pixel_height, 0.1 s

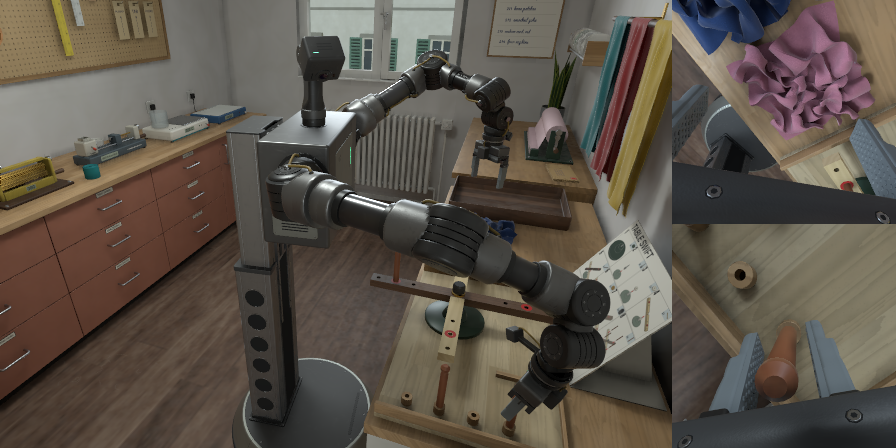R 352 705 595, -20 95 22, 73 0 68, 34. L 507 517 1361, 0 100 0, 42 0 -91, 110. Base. Camera 789, 0 45 89, 100 0 0

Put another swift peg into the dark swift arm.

R512407081500500500500 L486178272 B500500500
